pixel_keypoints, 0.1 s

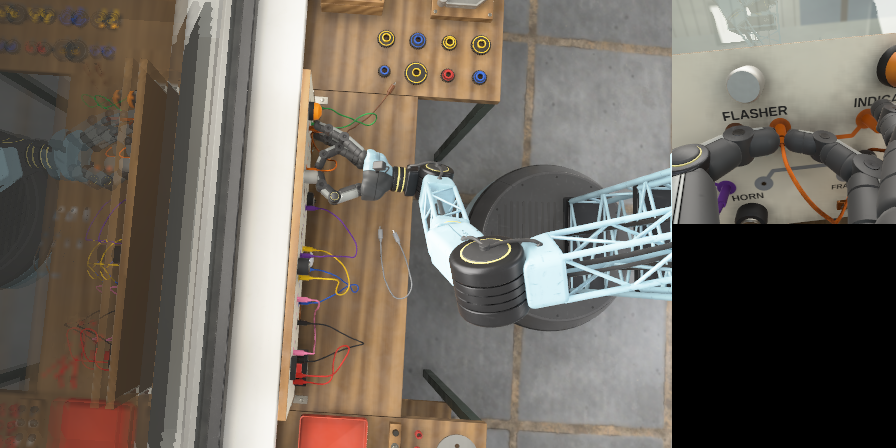R -45 -128 1313, -99 -12 -3, 11 -97 23, 3, tips 0 -16 159, 30 95 176, 0 10 162, -30 95 176. Base. Camera 1467, 1 -9 -100

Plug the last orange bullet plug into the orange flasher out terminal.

R527425500475421501477411499t500521485i500499500m500468476r500499500 B500500500
